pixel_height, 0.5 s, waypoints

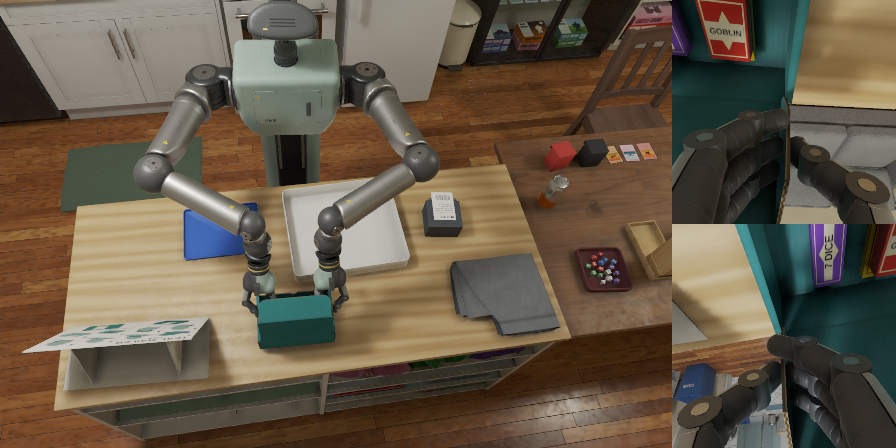R -157 1421 508, 0 85 -52, 100 -1 -1, 0, tips 0 -8 144, 23 -2 144, 0 8 147, -23 8 147. L 48 1419 524, 7 85 -52, 99 -1 12, 0, tips 0 9 145, 23 -6 146, 0 -7 147, -23 -8 147. Base. Camera 1584, 4 87 49, 100 -4 0

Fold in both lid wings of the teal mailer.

R260311163499505500500t500509495i500499500m500493497r500490495 L330307165499495500500t500488495i500502499m500508497r500512494 B500500500
